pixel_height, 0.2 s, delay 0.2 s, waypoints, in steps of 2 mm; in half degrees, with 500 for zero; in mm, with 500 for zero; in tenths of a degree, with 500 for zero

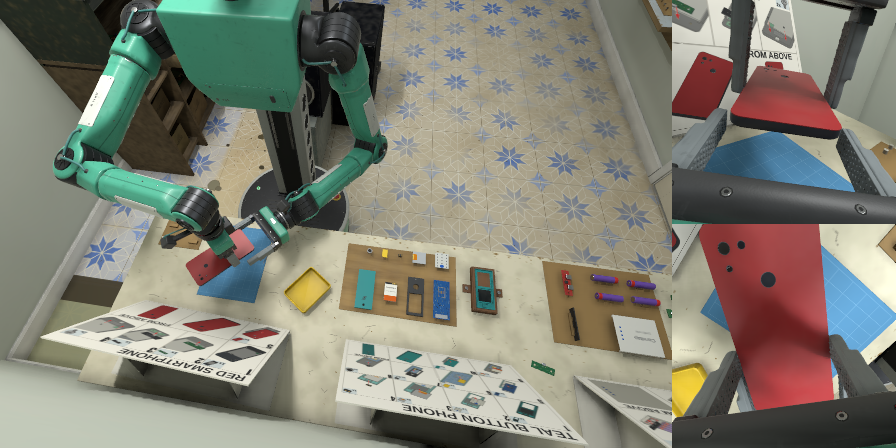R -299 803 366, 1 100 0, -63 0 78, 77. L -270 835 392, -79 0 -62, -62 0 79, 98. Base. Camera 1751, -1 88 48, 100 2 0

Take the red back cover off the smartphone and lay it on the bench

R226249474500500500483 L240246459501500500500 B500500500
